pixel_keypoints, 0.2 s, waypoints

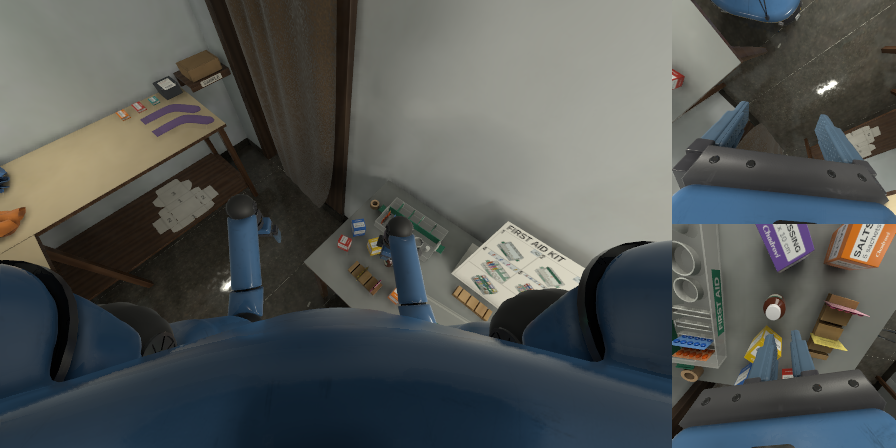R 192 116 872, 0 46 89, -35 83 -43, 22. L -259 53 812, -1 43 90, -100 2 -2, 94. Base. Camera 938, 0 -47 -88

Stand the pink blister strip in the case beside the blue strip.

R553539478545548481546564479 L417499500 B500500500
